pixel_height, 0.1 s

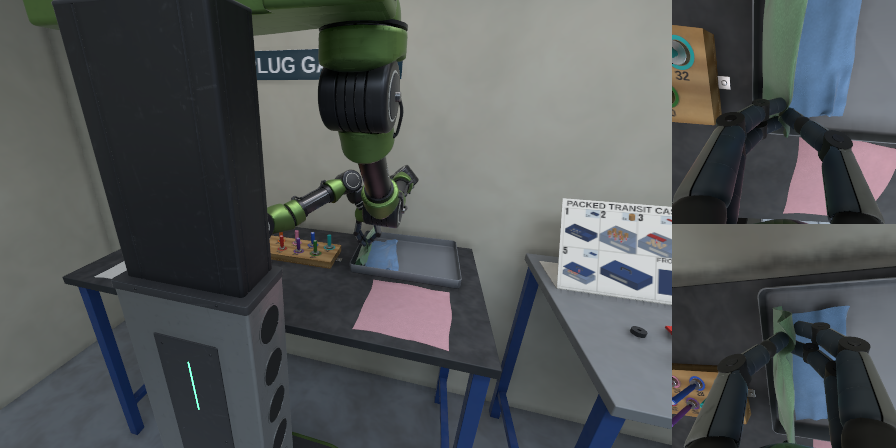R 172 482 1205, -9 97 25, 96 15 -24, 0, tips 0 -3 144, 12 18 146, -12 10 146. L 116 482 1019, 4 99 16, 96 1 -28, 0, tips 0 6 145, 12 -6 147, -12 -8 146. Base. Camera 577, 0 38 93, 100 -1 0

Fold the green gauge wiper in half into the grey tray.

R379225079500500500499t500505498i500500500m500494498 L370244080500500500501t500494498i500505498m500504498 B500500500
